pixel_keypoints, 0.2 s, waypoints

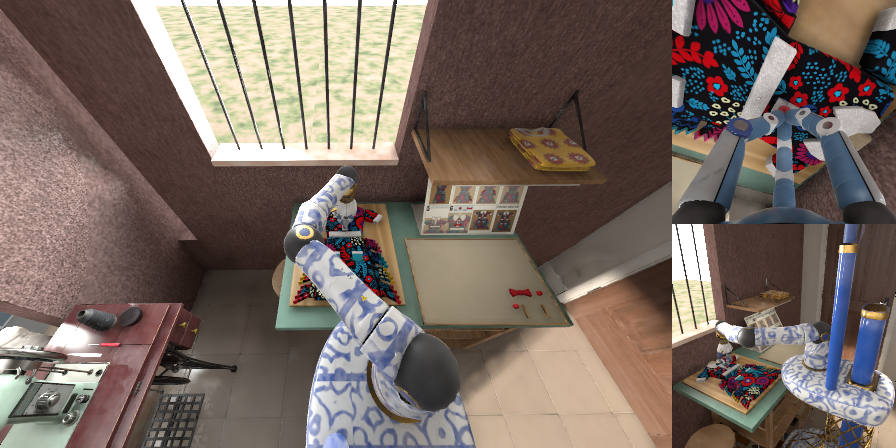R 39 -4 956, 1 62 78, -1 -78 62, 1, tips 0 -7 147, 8 5 147, -7 4 147. Base. Head 0 52. Camera 827, 0 -62 -78

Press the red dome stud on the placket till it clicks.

R509469505508500508508497501t500503499i497498499m504497498 B500500500 E501500
